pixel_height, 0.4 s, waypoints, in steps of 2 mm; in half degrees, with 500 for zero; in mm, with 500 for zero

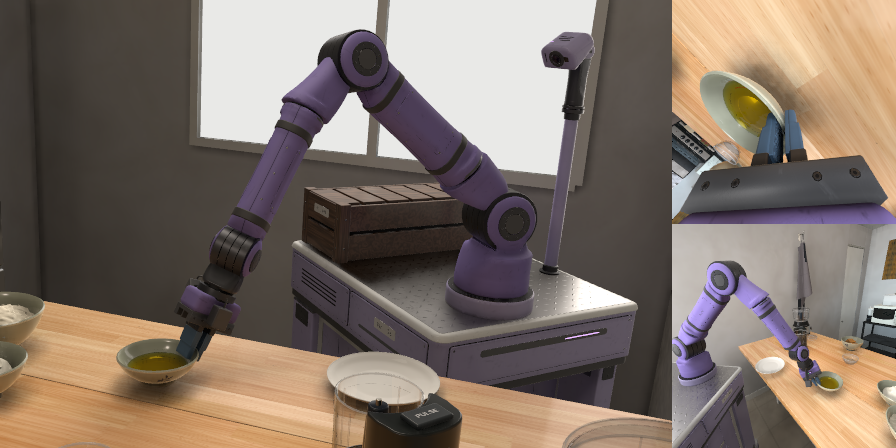R -219 556 1188, -36 89 -29, 68 46 57, 7. Camera 1513, 2 25 97, 100 -6 0

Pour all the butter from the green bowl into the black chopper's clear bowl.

R198320509500495501493
